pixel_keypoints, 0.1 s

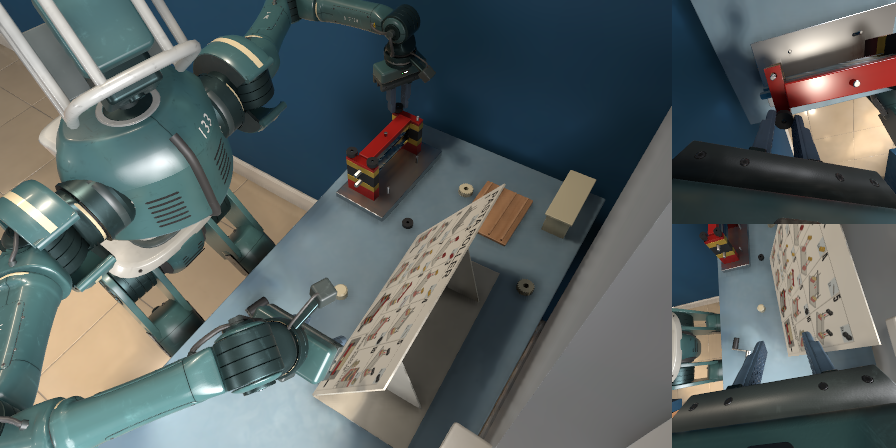R -22 155 728, 33 8 94, 84 43 -33, 50. L 147 -283 1212, 7 60 80, -90 38 -21, 23. Base. Camera 950, -7 -60 -80

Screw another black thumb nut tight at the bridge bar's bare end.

R448679500 L562256500554321505568320495 B500500500
